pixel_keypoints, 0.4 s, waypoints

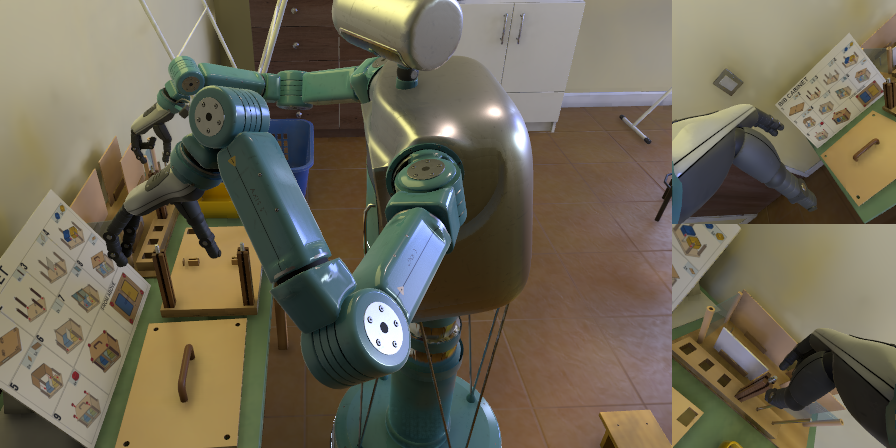R -440 -160 1375, 0 82 57, -100 6 -8, 21, tips 15 21 125, 15 72 126, 7 43 74. L -221 36 752, 0 82 57, 100 -2 3, 96, tips 15 12 123, 21 -106 124, 4 -106 125. Base. Camera 1597, -1 -82 -57

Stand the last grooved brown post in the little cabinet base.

R305333503325401502305402504t500500500i500500500m500500500 L316421500 B500500500
